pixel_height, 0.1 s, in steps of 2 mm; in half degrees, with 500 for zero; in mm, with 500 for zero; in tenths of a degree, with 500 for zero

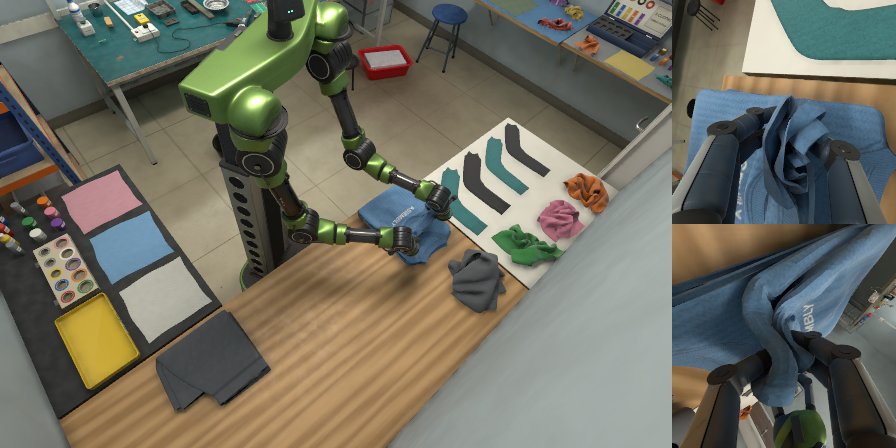R 373 1277 774, 13 65 75, -59 -56 58, 1, tips 0 -7 142, 12 11 145, -12 11 145. L 507 1277 906, 4 80 60, 67 42 -61, 1, tips 0 8 143, 12 -11 145, -12 -10 145. Base. Camera 2160, 6 84 54, 100 -7 0

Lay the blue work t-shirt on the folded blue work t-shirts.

R405236435500500501499t500515492i500484493m500485493 L433211435501500501499t500482490i500515493m500515493 B500500500
